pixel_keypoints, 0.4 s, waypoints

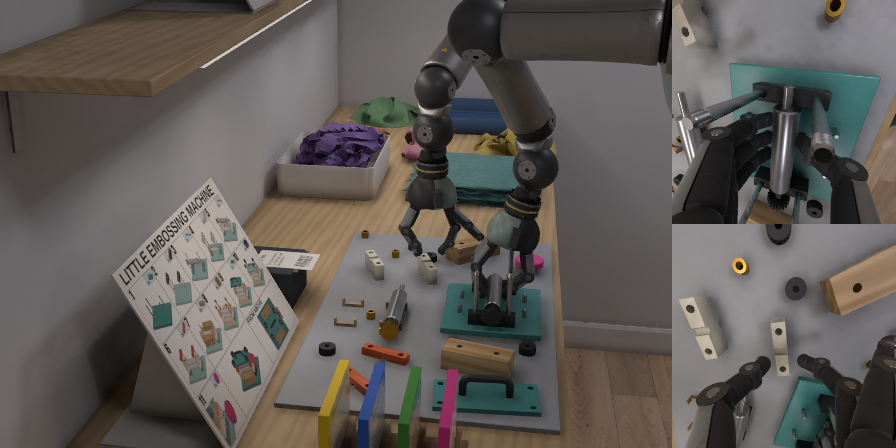R 182 45 1844, 1 94 35, 99 -6 14, 30, tips 0 -25 145, 23 101 130, 0 23 146, -23 103 129. L 284 113 1710, -24 90 37, 96 28 -8, 21, tips 0 20 144, 23 -19 146, 0 -19 146, -23 -19 147. Base. Camera 765, -1 -94 -35

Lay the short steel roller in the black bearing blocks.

R594445500579534500607532500t500499500i500502499m500500500r500499500 L677504501664597501649591500t500474487i500515495m500516494r500517493 B500500500
